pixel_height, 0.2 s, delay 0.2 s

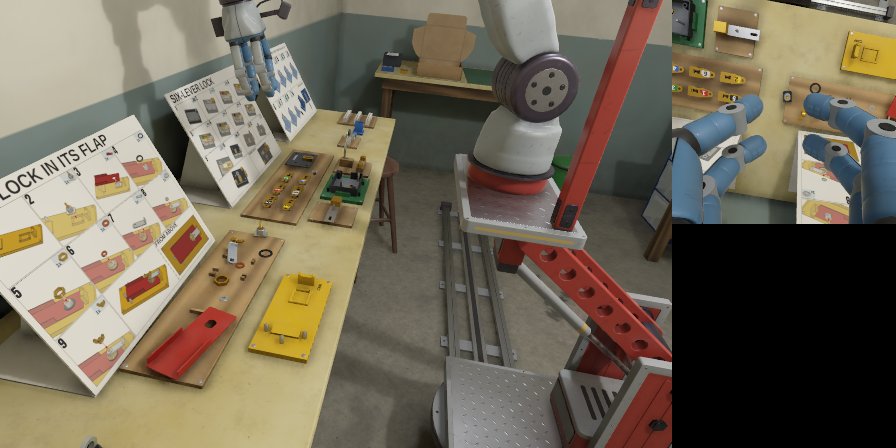R -127 207 870, 27 96 1, 1 0 -100, 30, tips 18 -23 146, 18 23 146, -18 23 146, -18 -23 146. Base. Camera 539, 4 49 87, 100 -8 0

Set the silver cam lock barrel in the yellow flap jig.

R260111287500500500501t500499500i500500500m500500500r500500500 B500500500
